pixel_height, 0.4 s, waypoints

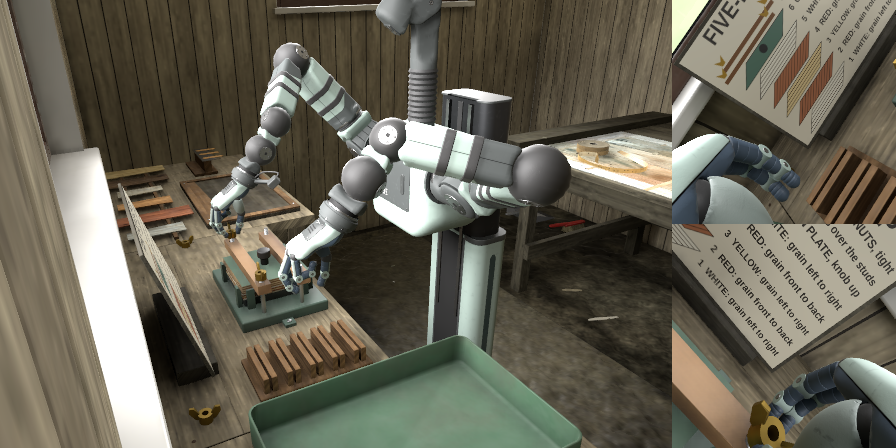R -260 488 1097, 1 100 -1, -90 1 -44, 16, tips 12 23 104, 19 52 105, 5 52 105, -9 36 47. L -59 433 754, 1 100 1, 96 -1 27, 32, tips 13 -17 104, 20 -62 105, 5 -62 105, -8 -34 55. Base. Camera 611, -1 40 92, 100 3 0

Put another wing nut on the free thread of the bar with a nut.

R230233117500500500485t502512497i499495498m500496499r500500500 L307282178500500499499t500500500i499501500m500500500r500500500 B500500500
